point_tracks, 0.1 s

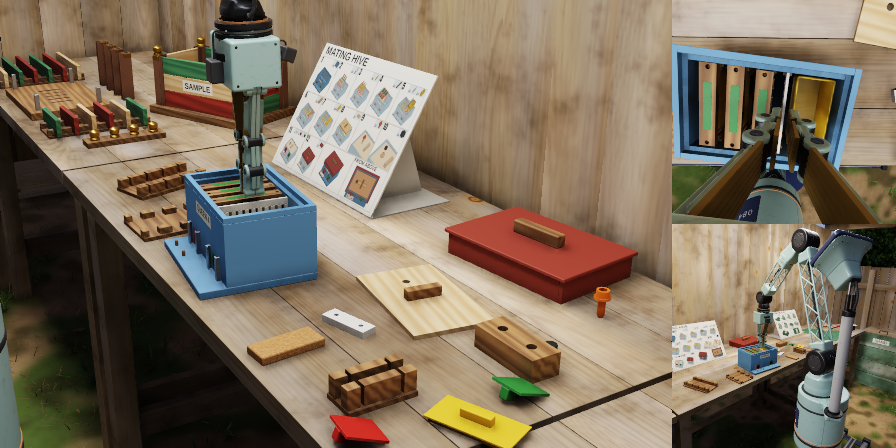R -139 -72 1492, 1 93 37, 38 33 -86, 8. Base. Camera 634, 0 -93 -37
0: (246.9, 108.3, 1.448)
1: (248.1, 176.8, 1.504)
2: (253.2, 181.7, 1.480)
base: (0.000, 0.000, 0.000)

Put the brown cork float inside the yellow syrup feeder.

0: (247.1, 96.1, 1.432)
1: (250.2, 163.1, 1.504)
2: (257.5, 174.3, 1.442)
